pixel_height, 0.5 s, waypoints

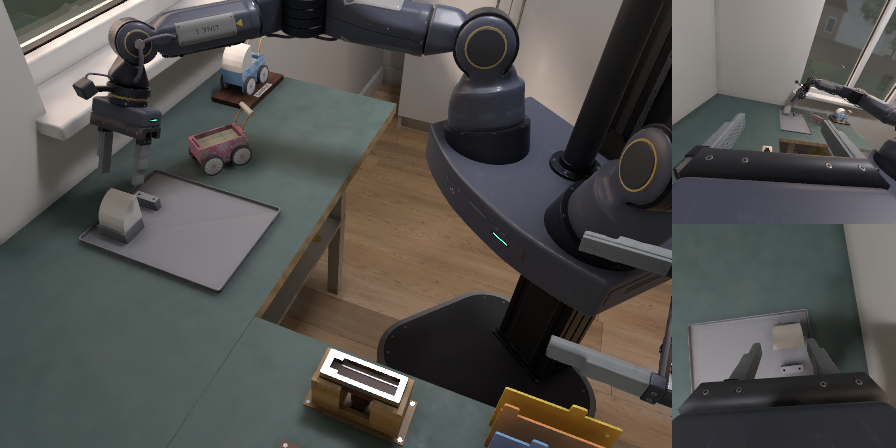R -361 600 755, -19 89 -41, -90 0 43, 65. L 223 365 302, -87 7 48, 47 -15 87, 110. Camera 724, 2 69 73, 100 -3 0

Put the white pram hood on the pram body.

R111185106500496501500 L580293359500500500500
